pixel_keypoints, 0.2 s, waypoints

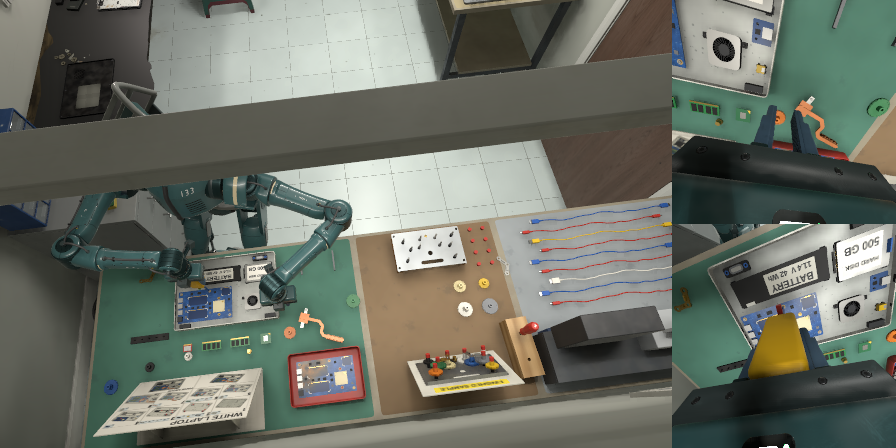R -472 193 1415, 3 41 91, 100 -4 -2, 42. L -178 265 1415, 3 40 92, 99 -12 2, 22. Base. Camera 1529, -3 -40 -92

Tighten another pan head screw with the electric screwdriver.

R347567503352585503367584503 L441603500452615500440617500
